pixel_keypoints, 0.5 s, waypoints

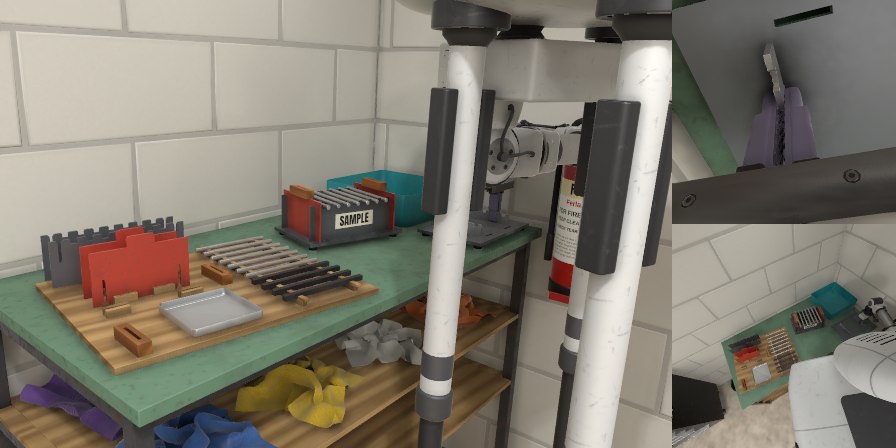R 426 -22 1580, -3 96 26, -66 18 -73, 4. Base. Camera 413, 2 -97 -26

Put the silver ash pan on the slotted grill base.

R660411497660475501653478494 B500500500
